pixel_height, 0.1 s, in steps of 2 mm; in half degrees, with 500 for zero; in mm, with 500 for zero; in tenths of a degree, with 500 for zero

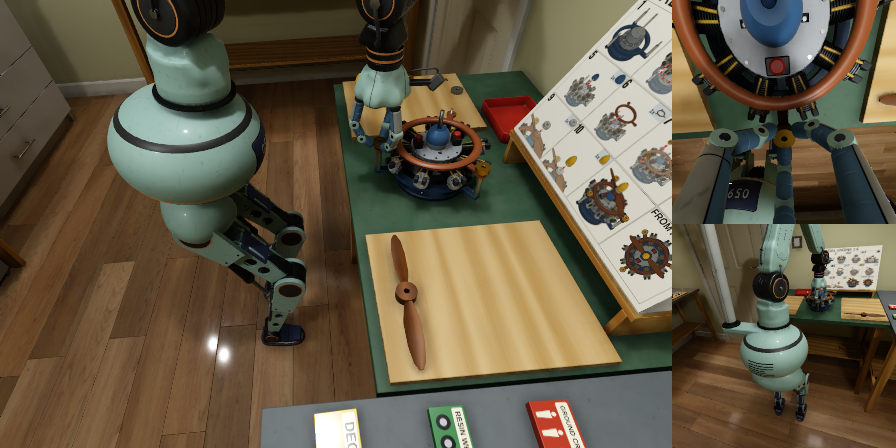R 65 437 606, -1 100 0, -50 0 -86, 18, tips 0 -17 145, 15 9 145, -14 9 145. Base. Camera 1342, -3 74 67, 100 4 0

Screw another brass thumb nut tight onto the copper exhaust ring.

R378139453500559500505t500529480i465480469m535479468 B500500500
